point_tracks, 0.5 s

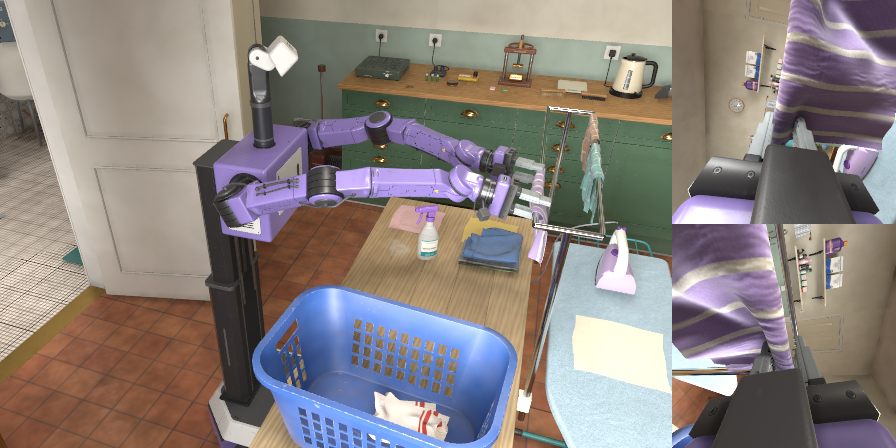R 503 -38 1367, 93 31 -20, 15 -81 -57, 32. L 551 -137 1532, 85 29 -44, -1 84 54, 30. Base. Camera 2032, -1 -85 -53
0: (493.1, 192.9, 1.391)
1: (538.0, 216.2, 1.382)
2: (545.5, 198.6, 1.352)
10: (494.0, 162.4, 1.584)
11: (535.2, 181.0, 1.545)
12: (538.9, 164.7, 1.518)
base: (0.000, 0.000, 0.000)

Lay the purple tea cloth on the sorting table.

0: (490.8, 192.1, 1.392)
1: (535.6, 215.4, 1.383)
2: (543.1, 197.8, 1.354)
10: (498.4, 163.6, 1.579)
11: (539.8, 182.3, 1.541)
12: (543.5, 166.0, 1.514)
